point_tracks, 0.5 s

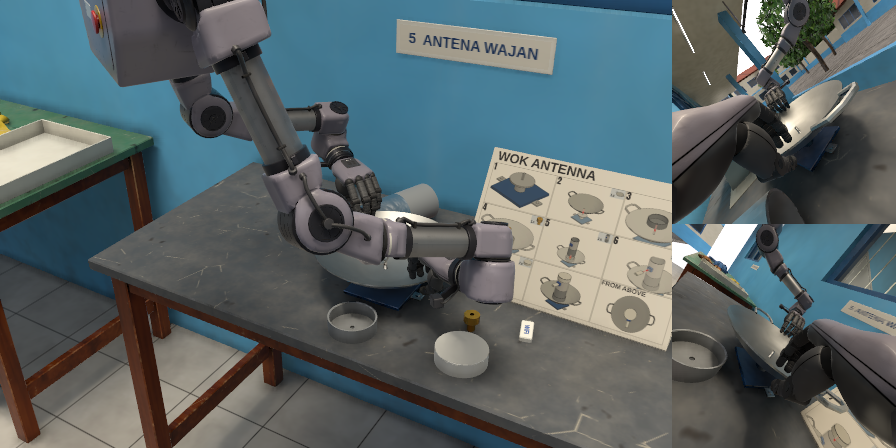R 162 109 1368, -18 51 84, -38 -83 41, 19, tips 15 30 124, 22 64 125, 5 64 125, -12 64 121, -32 65 109. L 49 -17 1595, 25 97 0, -31 8 95, 20, tips 15 -29 124, 22 -65 125, 5 -65 124, -12 -65 122, -31 -61 109. Base. Camera 1642, -2 -87 -49
0: (439.0, 250.2, 1.267)
1: (424.2, 289.0, 1.360)
2: (415.3, 271.3, 1.376)
3: (0.015, 0.030, 0.124)
4: (0.022, 0.064, 0.125)
5: (0.005, 0.064, 0.125)
6: (-0.012, 0.064, 0.121)
7: (-0.032, 0.065, 0.109)
10: (343.5, 162.9, 1.595)
11: (354.0, 216.0, 1.614)
12: (360.1, 214.4, 1.576)
13: (0.015, -0.029, 0.124)
14: (0.022, -0.065, 0.125)
15: (0.005, -0.065, 0.124)
16: (-0.012, -0.065, 0.122)
17: (-0.031, -0.061, 0.109)
base: (0.000, 0.000, 0.000)

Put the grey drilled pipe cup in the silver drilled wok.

0: (449.4, 228.6, 1.212)
1: (438.3, 280.4, 1.296)
2: (419.0, 243.0, 1.330)
3: (0.015, 0.007, 0.124)
4: (0.024, 0.087, 0.125)
5: (0.005, 0.086, 0.125)
6: (-0.014, 0.086, 0.122)
7: (-0.036, 0.086, 0.109)
10: (324.0, 129.7, 1.592)
11: (335.7, 183.1, 1.630)
12: (348.1, 178.6, 1.565)
13: (0.015, -0.014, 0.124)
14: (0.023, -0.079, 0.125)
15: (0.005, -0.079, 0.125)
16: (-0.014, -0.080, 0.122)
17: (-0.035, -0.080, 0.109)
